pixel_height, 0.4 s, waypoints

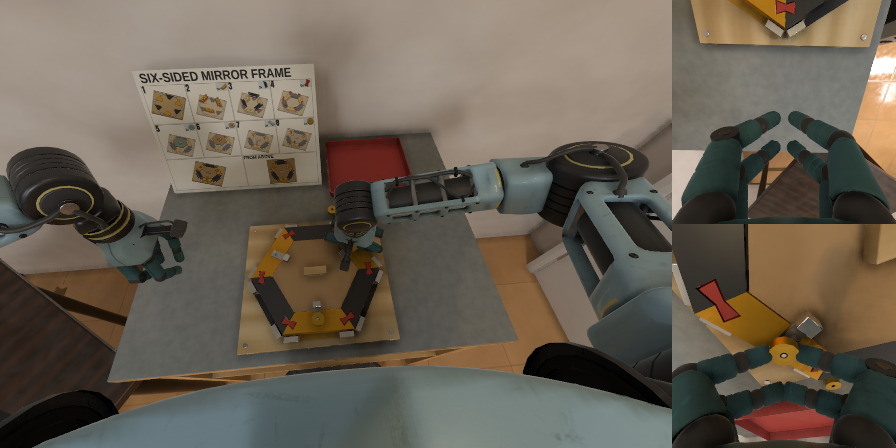R 47 554 299, 7 97 25, -97 0 26, 18, tips 18 -17 108, 19 17 108, -19 6 103, -19 -6 103. L -313 447 192, 0 100 0, 10 0 -99, 7, tips 19 12 131, 19 -11 131, -19 -12 131, -19 11 131. Base. Head -5 58. Camera 587, 0 85 53, 100 0 0

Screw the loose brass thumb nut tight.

R357240032500540500485t500510494i500484490m500497498r500503498 L166263140500500500501t500499499i500501499m500500500r500500500 B500500500
